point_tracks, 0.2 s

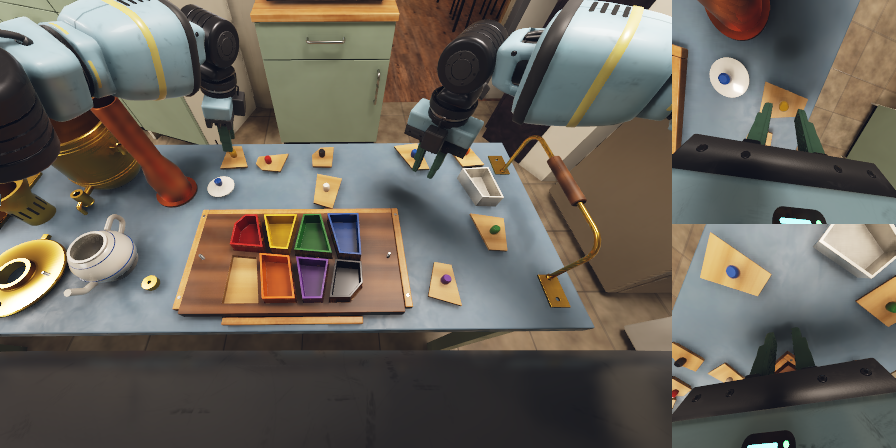R 181 -114 524, -1 52 85, 82 49 -29, 22. L -247 -193 592, -19 53 83, -11 -85 52, 32. Base. Head 0 58. Camera 1205, 0 -52 -85
0: (446.3, 114.9, 0.422)
1: (414.4, 162.5, 0.530)
2: (433.7, 171.5, 0.518)
10: (217.9, 88.6, 0.493)
11: (228.6, 131.3, 0.605)
12: (226.2, 146.8, 0.578)
base: (0.000, 0.000, 0.000)
head: (-0.001, 1.020)

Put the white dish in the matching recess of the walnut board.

0: (470.3, 109.0, 0.429)
1: (436.7, 155.3, 0.541)
2: (451.7, 167.9, 0.522)
10: (218.0, 88.9, 0.493)
11: (228.7, 131.5, 0.606)
12: (226.2, 147.0, 0.578)
head: (-0.002, 1.020)
